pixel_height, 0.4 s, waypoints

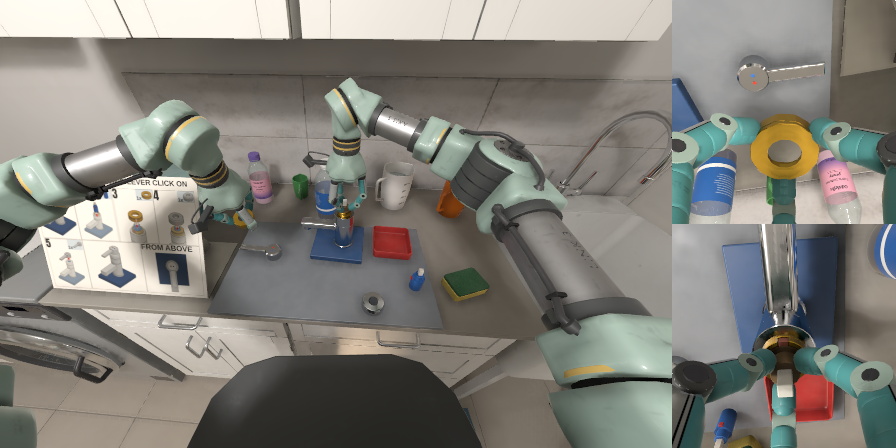R 24 362 472, 0 100 0, 67 0 75, 16, tips 0 -15 147, 14 8 147, -14 8 147. L -221 350 405, 0 94 33, -96 9 -27, 40, tips 0 28 145, 24 -13 146, -25 -14 146. Base. Head -1 42. Camera 530, 0 67 74, 100 0 0

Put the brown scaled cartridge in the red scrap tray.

R344201176500500500484t500521487i474484481m526485482 L242216180500500500485t500470484i466522476m536523475 B500500500
